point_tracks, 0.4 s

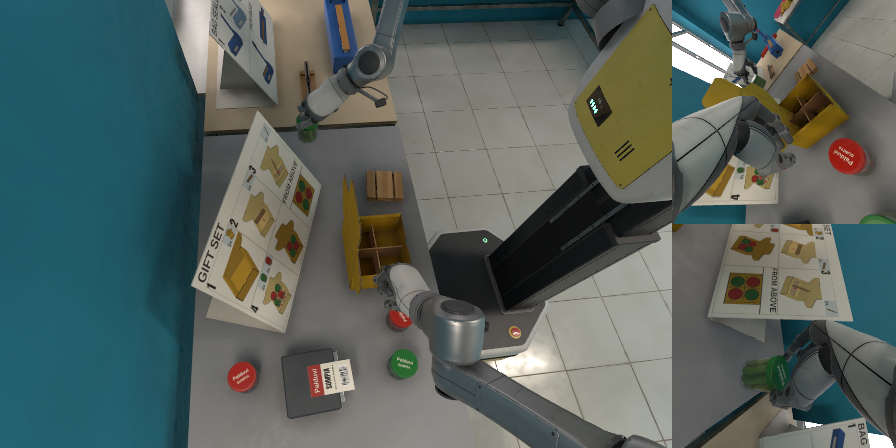R -74 -276 1029, -46 6 89, -69 61 -39, 33, tips 13 17 134, 16 84 135, 7 48 68, -11 47 60. L 107 149 805, -34 43 84, 18 90 -39, 14, tips 16 -36 134, 25 -66 135, 7 -66 135, -11 -44 71. Base. Camera 1734, 5 -46 -89
0: (326.8, 103.7, 0.922)
1: (314.1, 113.6, 1.039)
2: (299.7, 123.7, 1.018)
3: (0.013, 0.017, 0.134)
4: (0.016, 0.084, 0.135)
5: (0.007, 0.048, 0.068)
6: (-0.011, 0.047, 0.060)
10: (416.5, 276.6, 0.704)
11: (388.6, 302.9, 0.798)
12: (384.8, 287.1, 0.811)
13: (0.016, -0.036, 0.134)
14: (0.025, -0.066, 0.135)
15: (0.007, -0.066, 0.135)
16: (-0.011, -0.044, 0.071)
base: (0.000, 0.000, 0.000)

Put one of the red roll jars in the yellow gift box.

0: (364.2, 117.1, 0.888)
1: (344.4, 127.6, 1.001)
2: (334.5, 135.5, 0.986)
3: (0.012, 0.035, 0.131)
4: (0.018, 0.067, 0.133)
10: (384.8, 308.6, 0.666)
11: (358.0, 338.9, 0.751)
12: (351.0, 322.4, 0.764)
